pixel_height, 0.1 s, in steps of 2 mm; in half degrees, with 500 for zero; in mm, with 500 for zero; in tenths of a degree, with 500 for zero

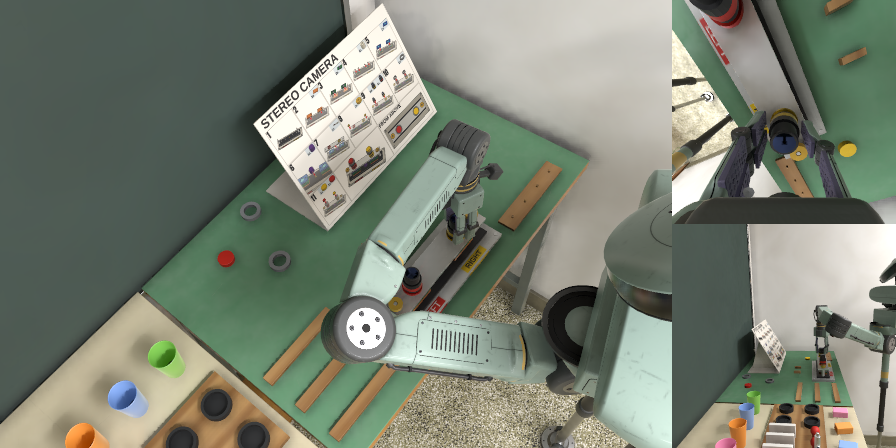R 117 1083 676, 0 100 0, -41 0 91, 45. Base. Camera 2007, -10 84 54, 99 11 0

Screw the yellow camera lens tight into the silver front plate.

R456222462500445500500 B500500500
